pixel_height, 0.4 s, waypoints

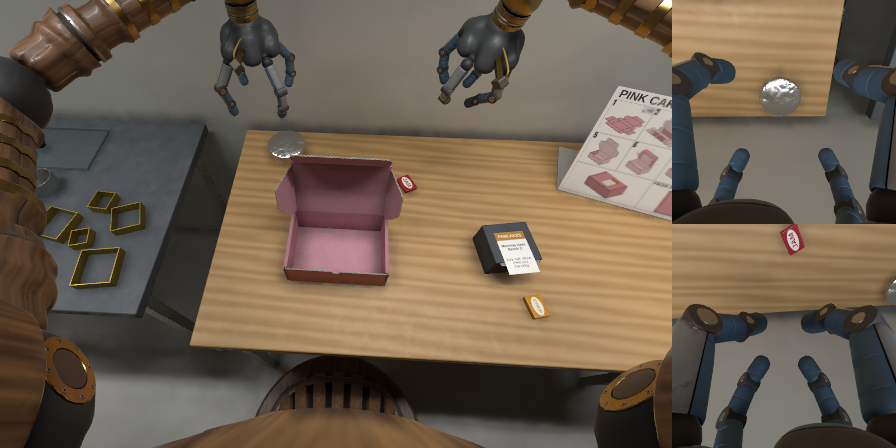R 285 491 654, -13 97 22, -66 -25 71, 58, tips 0 -38 179, 39 0 179, 0 39 178, -38 0 178. L -181 520 674, 0 100 -1, -75 0 -66, 140, tips 0 80 179, 79 0 179, 0 -79 179, -79 0 179. Base. Camera 807, 0 86 51, 100 0 0

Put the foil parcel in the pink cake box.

R457088315500500500501t500499499i500500500m501501500r500500499 L278118146500500500501t500500500i500500500r500500500 B500500500
